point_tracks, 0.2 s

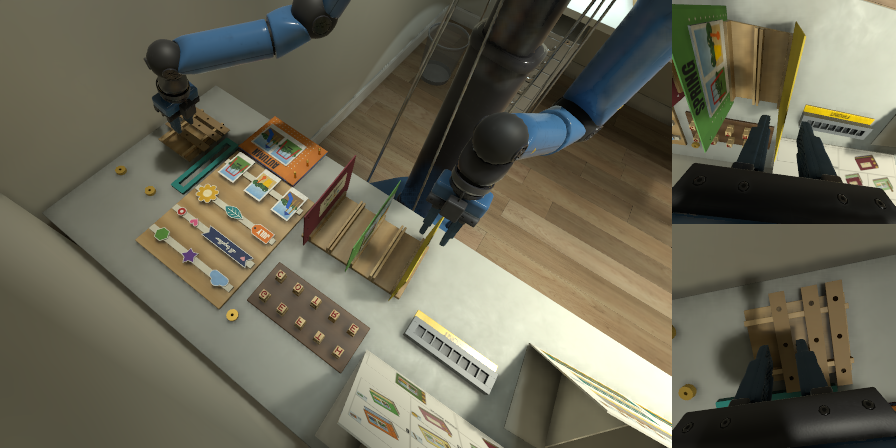R -405 -267 911, -27 31 91, 59 -70 41, 30. L 196 16 679, -21 64 74, 83 52 -21, 34. Base. Camera 788, 8 -45 -89
0: (174.0, 91.9, 0.802)
1: (173.7, 127.2, 0.901)
2: (188.2, 116.2, 0.921)
10: (464.8, 187.2, 0.590)
11: (447.1, 238.2, 0.674)
12: (422.6, 223.9, 0.685)
base: (0.000, 0.000, 0.000)

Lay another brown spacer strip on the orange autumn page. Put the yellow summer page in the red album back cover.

0: (175.9, 96.4, 0.813)
1: (175.3, 130.8, 0.913)
2: (189.6, 119.9, 0.933)
10: (462.1, 190.4, 0.600)
11: (445.2, 240.3, 0.683)
12: (421.0, 226.3, 0.694)
